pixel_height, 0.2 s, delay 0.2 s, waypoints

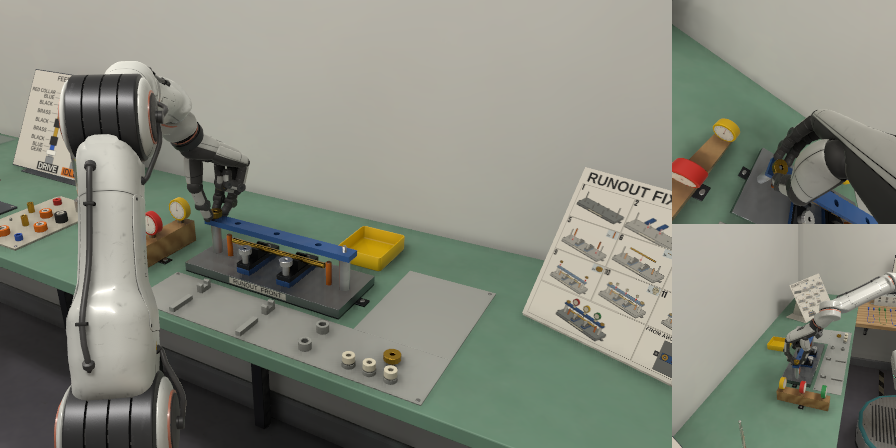R -261 548 1259, -1 100 0, 54 0 84, 20, tips 19 46 176, 34 86 178, 9 87 177, -14 60 80, -31 59 73. Base. Camera 651, 0 42 91, 100 0 0

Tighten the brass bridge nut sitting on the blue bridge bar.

R213208104500526499486t506534487i497482494m499483492r500500500l501500500 B500500500
